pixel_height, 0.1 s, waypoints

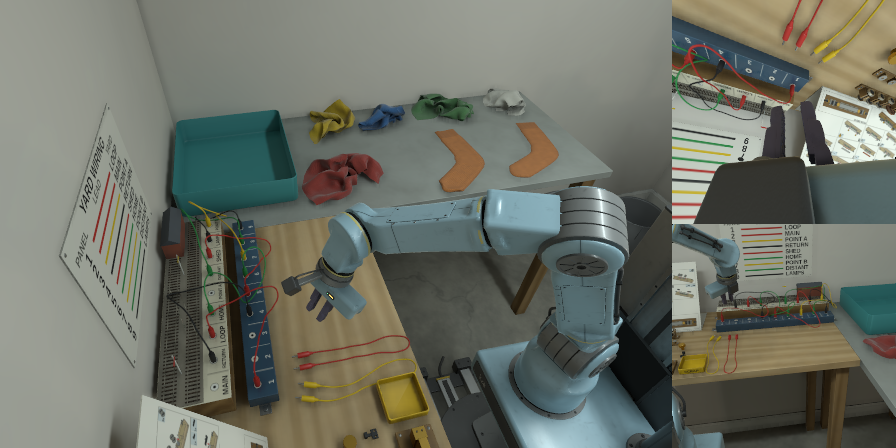R -40 681 481, -39 91 -13, 70 20 -69, 17. Base. Camera 865, 0 69 72, 100 0 0

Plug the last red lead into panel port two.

R323317151469539516500 B500500500
